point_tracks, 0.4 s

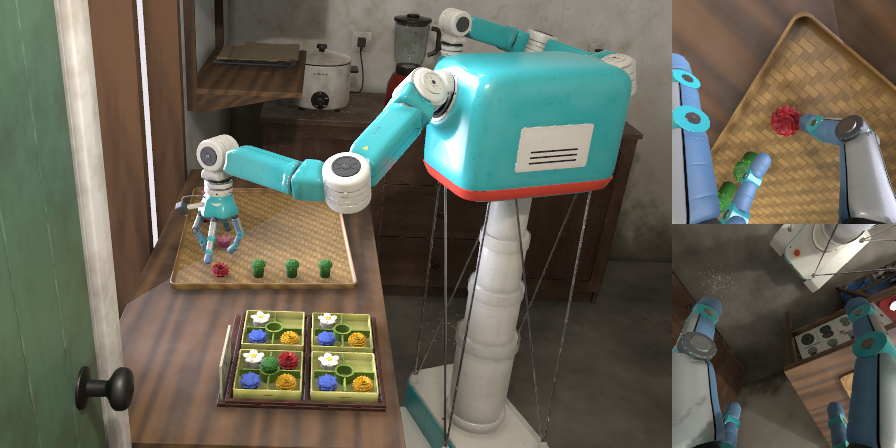R 310 -351 1967, -5 90 43, -94 10 -32, 126, tips 0 -73 123, 72 0 123, 0 72 123, -72 0 123. L -259 50 1531, -6 93 35, -99 -9 5, 40, tips 0 27 123, 92 0 112, 0 -27 123, -93 0 111. Base. Camera 792, 5 -90 -43
0: (450.0, 56.1, 1.915)
1: (467.7, 97.7, 1.990)
2: (421.6, 100.0, 1.943)
3: (0.000, -0.073, 0.123)
4: (0.072, 0.000, 0.123)
5: (0.000, 0.072, 0.123)
6: (-0.072, 0.000, 0.123)
10: (217.4, 194.2, 1.489)
11: (203.8, 244.7, 1.533)
12: (230.9, 247.1, 1.530)
13: (0.000, 0.027, 0.123)
14: (0.092, 0.000, 0.112)
15: (0.000, -0.027, 0.123)
16: (-0.093, 0.000, 0.111)
base: (0.000, 0.000, 0.000)

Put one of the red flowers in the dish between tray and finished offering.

0: (450.1, 56.1, 1.915)
1: (467.7, 97.7, 1.990)
2: (421.6, 100.0, 1.943)
10: (219.8, 201.9, 1.494)
11: (204.9, 249.9, 1.546)
12: (231.3, 256.2, 1.528)
13: (0.000, 0.029, 0.123)
14: (0.095, 0.000, 0.109)
15: (0.000, -0.029, 0.123)
16: (-0.096, 0.000, 0.109)
